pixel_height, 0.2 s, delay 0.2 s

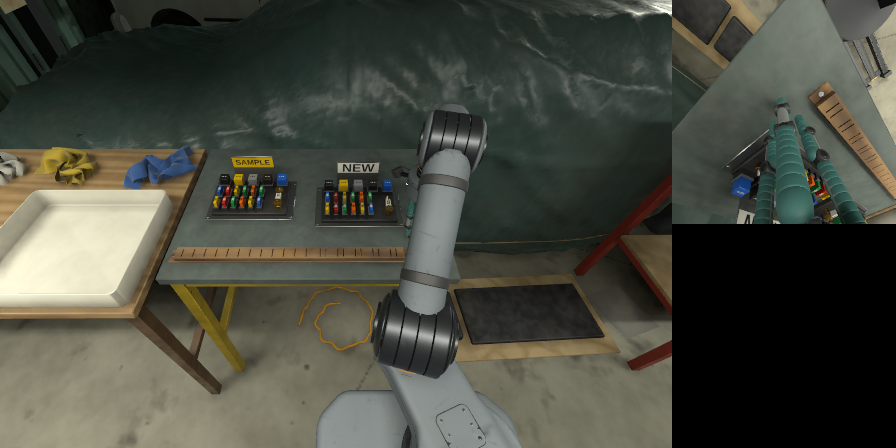R 230 707 605, 0 100 -1, 1 -1 -100, 35. Base. Head 0 49. Camera 755, 0 75 66, 100 0 0

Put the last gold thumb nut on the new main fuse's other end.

R413229036 B500500500
